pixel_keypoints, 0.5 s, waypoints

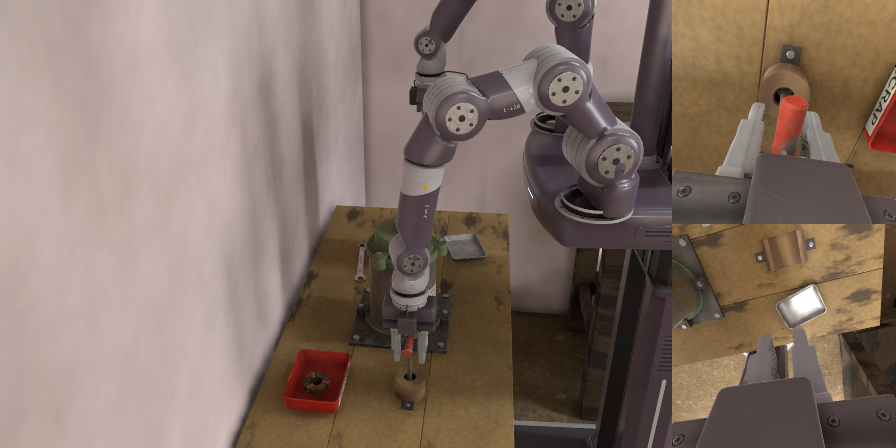R 222 -212 1714, 5 87 48, 24 -48 84, 18. L 141 247 1381, 5 87 48, -98 -5 20, 36. Base. Camera 1728, -5 -87 -48

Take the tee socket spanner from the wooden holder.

R592293500 L572605495567682493578684498 B500500500
